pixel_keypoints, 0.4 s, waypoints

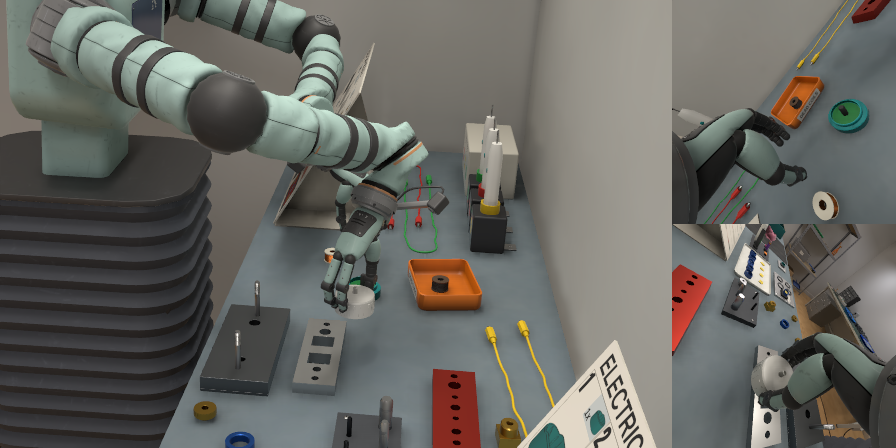R 24 97 1217, -4 92 39, -62 29 -73, 47, tips 15 9 105, 18 69 105, 3 68 105. L 41 5 1493, -2 92 39, -98 -10 18, 43, tips 12 -12 105, 18 -67 106, 3 -67 106. Base. Camera 672, 3 -92 -40

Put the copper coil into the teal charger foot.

R521483500528594496505614505t500515499i500490499m500495499 L498406520476502520515509520t500500500i500500500m500500500 B500500500
